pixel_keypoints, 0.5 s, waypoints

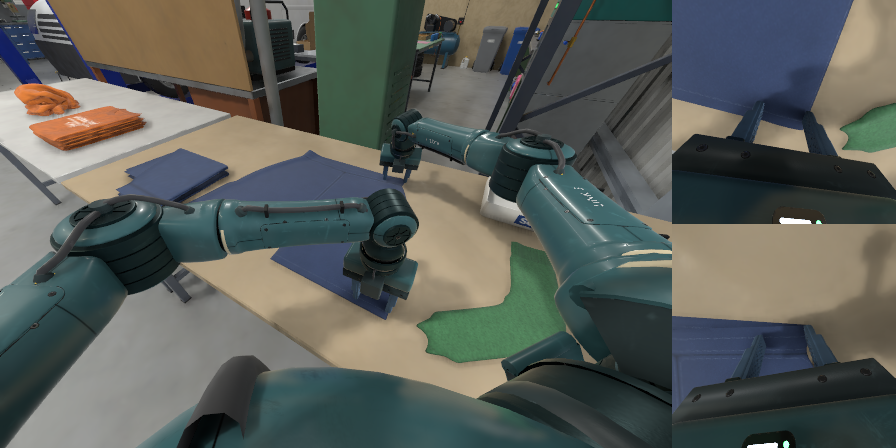R 195 -154 766, 9 43 90, 97 18 -18, 55. L 72 144 451, 1 73 68, 90 29 -32, 55. Base. Head -20 43. Camera 428, 0 -73 -68

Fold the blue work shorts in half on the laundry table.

R563391505547427503567432505 L541554509551620512519601504 E501500
